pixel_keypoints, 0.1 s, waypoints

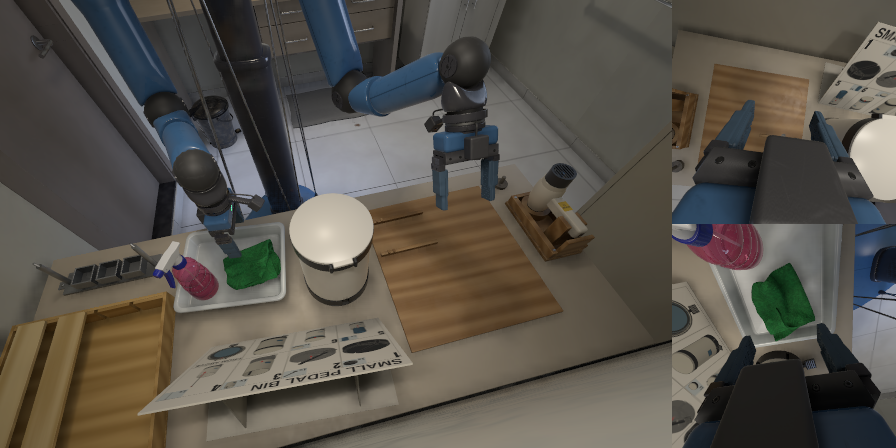R -243 28 731, 4 56 83, -12 -82 56, 89. L 240 -49 560, 16 92 36, -98 20 -8, 80. Base. Camera 1560, -5 -56 -83

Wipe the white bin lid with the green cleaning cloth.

done
